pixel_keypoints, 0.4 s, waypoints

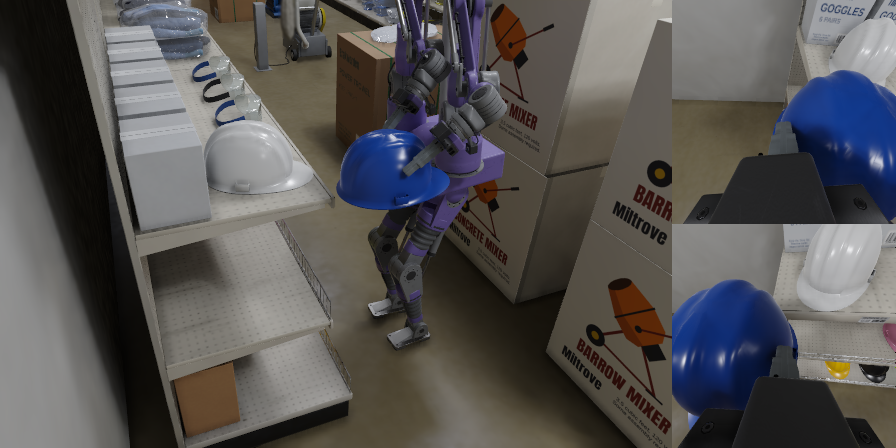R 124 -238 1453, -60 79 5, -41 -37 83, 0. L 178 -132 1296, -75 63 20, -38 -66 65, 0. Camera 1559, 2 -83 -56

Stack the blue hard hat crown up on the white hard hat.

R560295487534349486531348486 L593345490551388496555398493
